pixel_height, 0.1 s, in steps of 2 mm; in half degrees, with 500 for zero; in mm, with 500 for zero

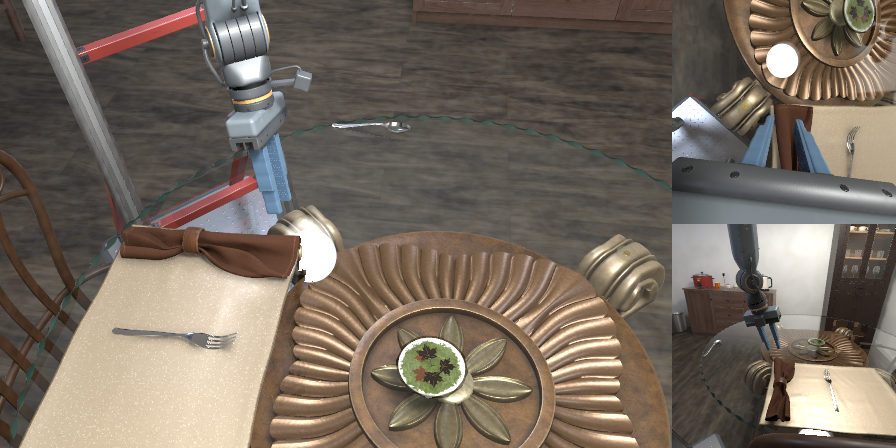R -125 744 765, 14 94 -30, -27 -26 -93, 33. Camera 1603, -3 73 69, 100 4 0

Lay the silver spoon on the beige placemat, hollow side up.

R296181429497498494503
